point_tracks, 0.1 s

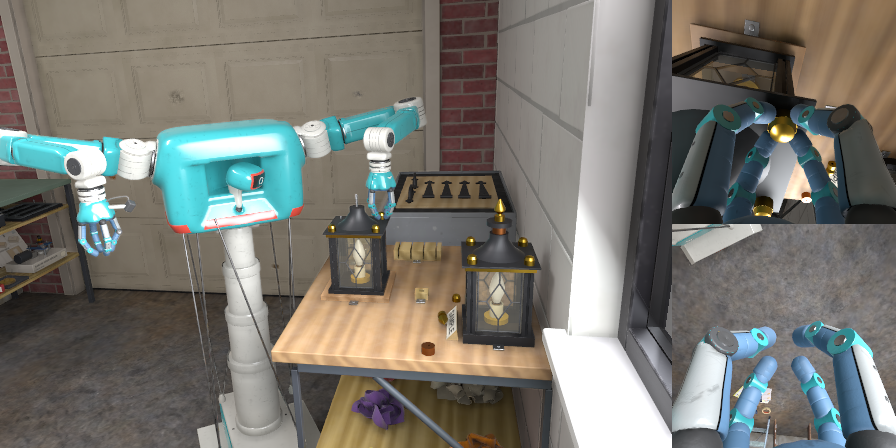R -574 62 1316, 6 95 30, -72 25 -65, 22, tips 0 -18 123, 18 0 124, 0 18 124, -17 0 123. L 132 -30 1535, 6 95 30, 72 -25 65, 19, tips 0 16 123, 18 0 123, 0 -16 124, -14 0 124. Base. Camera 645, -6 -95 -30
0: (92.5, 201.2, 1.280)
1: (110.6, 245.8, 1.330)
2: (93.3, 250.6, 1.302)
3: (0.000, -0.018, 0.123)
4: (0.018, 0.000, 0.124)
5: (0.000, 0.018, 0.124)
6: (-0.017, 0.000, 0.123)
10: (379.4, 171.9, 1.499)
11: (385.3, 211.1, 1.548)
12: (376.4, 214.4, 1.523)
13: (0.000, 0.016, 0.123)
14: (0.018, 0.000, 0.123)
15: (0.000, -0.016, 0.124)
16: (-0.014, 0.000, 0.124)
base: (0.000, 0.000, 0.000)

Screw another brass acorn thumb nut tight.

0: (92.5, 201.2, 1.280)
1: (110.6, 245.8, 1.329)
2: (93.4, 250.6, 1.302)
6: (-0.018, 0.000, 0.123)
10: (379.5, 171.9, 1.499)
11: (384.2, 212.1, 1.540)
12: (377.9, 213.4, 1.532)
13: (0.000, -0.006, 0.109)
14: (-0.013, 0.000, 0.102)
15: (0.000, 0.015, 0.102)
16: (0.014, 0.000, 0.103)
